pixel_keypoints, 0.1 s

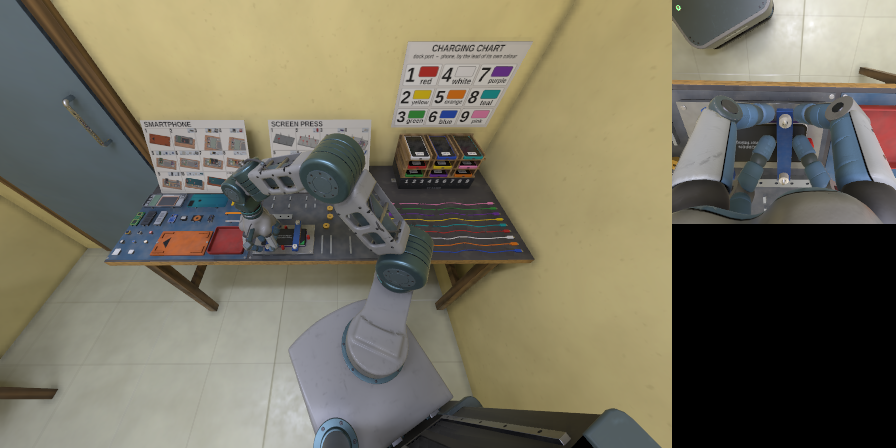R -240 64 775, 0 62 79, -72 -54 43, 37, tips 0 -28 158, 28 0 158, 0 28 158, -28 0 158. Base. Head -27 52. Camera 717, 0 -62 -79

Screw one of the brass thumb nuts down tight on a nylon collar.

R429482496445521500432510493t500500500i500500500m500500500r501500500 B500500500
